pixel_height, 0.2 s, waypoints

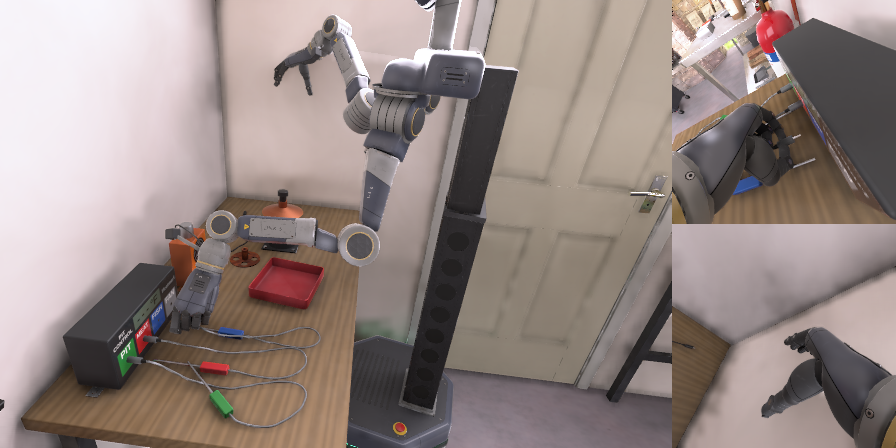R -131 166 1333, -9 93 35, -97 -17 20, 96, tips 15 -12 123, 21 106 124, 4 106 125, -13 107 122, -28 104 102. L -290 598 638, -22 98 2, 9 0 100, 0, tips 18 -37 105, 20 -57 107, 6 -45 63, -10 -43 56, -22 -42 51. Base. Camera 629, 3 45 89, 100 -7 0

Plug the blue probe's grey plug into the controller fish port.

R292086463 L178326031500499497500t503484491i502516489m500500500r500500500l501501500 B500500500
